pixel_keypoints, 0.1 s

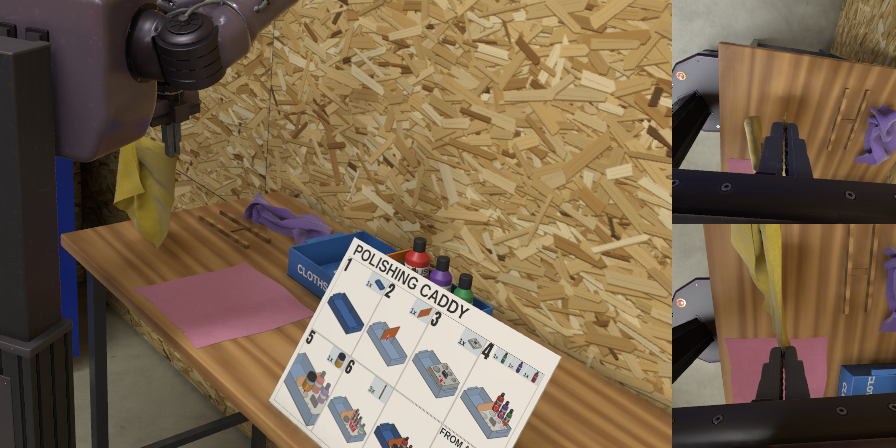R -324 -147 1771, -4 85 53, 74 -34 59, 2. L -472 -224 1917, 8 91 41, 74 -33 58, 2. Base. Camera 846, 8 -92 -39

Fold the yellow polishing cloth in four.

R335310505334393506340390504 L271259499284340497277342500 B500500500
